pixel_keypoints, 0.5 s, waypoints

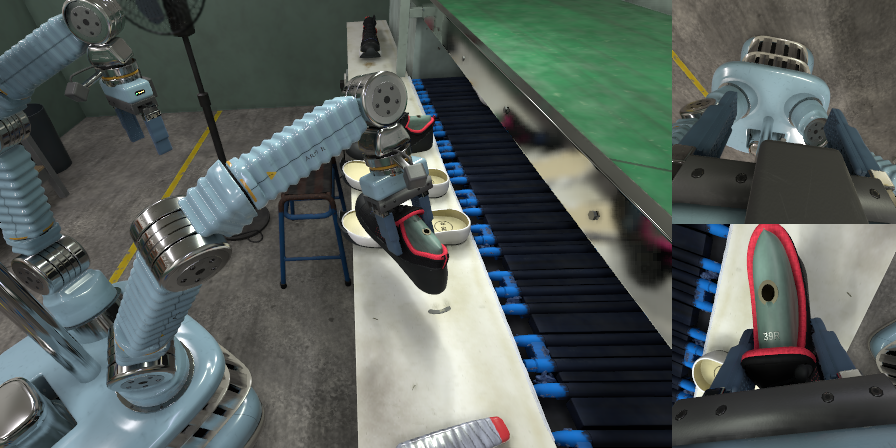R 121 21 583, 31 85 41, -86 44 -25, 54. L -384 -172 736, 6 76 65, 80 36 -48, 94. Camera 524, -6 -76 -65

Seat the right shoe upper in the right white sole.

R551383581578453612566487582 L288286500
